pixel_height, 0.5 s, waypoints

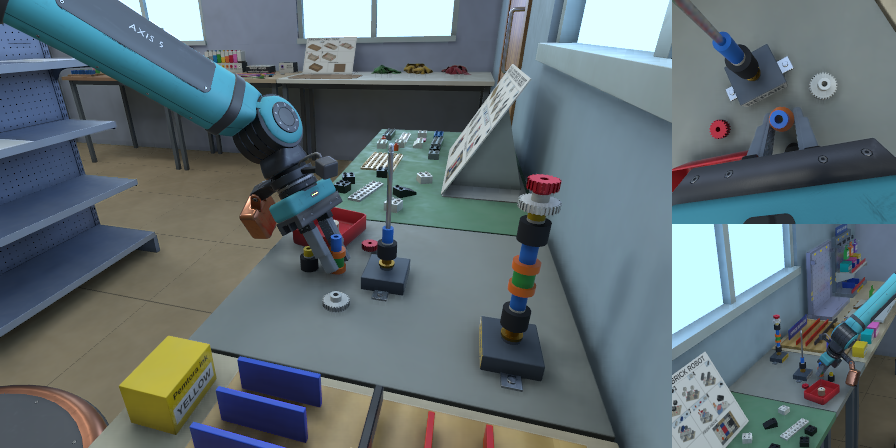R -7 320 548, 44 86 -27, -53 0 -85, 26. Camera 351, -1 43 90, 100 2 0

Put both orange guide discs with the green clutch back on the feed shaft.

R368139220500500500495
